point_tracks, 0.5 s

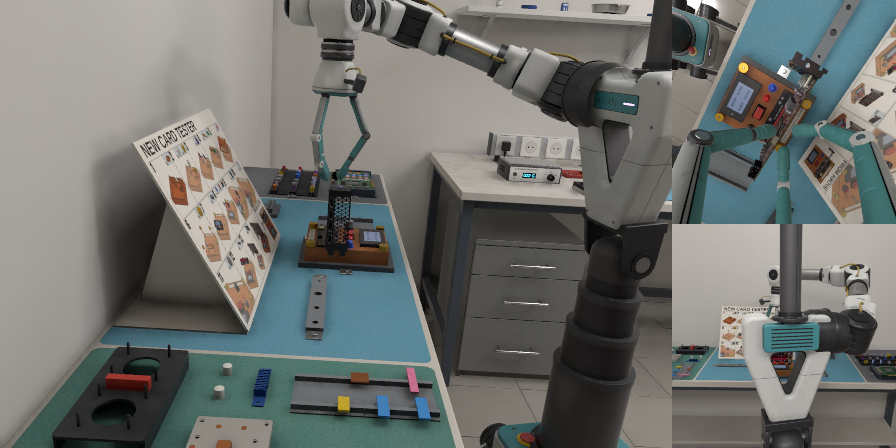R -10 -96 1034, -6 95 31, -100 -6 0, 22, tips 0 -17 199, 15 9 199, -15 9 200. Base. Camera 398, 6 -95 -31
0: (333.4, 106.8, 0.997)
1: (341.0, 172.5, 1.034)
2: (318.5, 171.2, 1.034)
3: (0.000, -0.017, 0.199)
4: (0.015, 0.009, 0.199)
5: (-0.015, 0.009, 0.200)
base: (0.000, 0.000, 0.000)

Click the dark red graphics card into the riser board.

0: (351.4, 78.5, 0.981)
1: (371.0, 147.0, 1.019)
2: (323.0, 144.1, 1.018)
3: (0.000, -0.043, 0.199)
4: (0.038, 0.022, 0.199)
5: (-0.037, 0.022, 0.200)
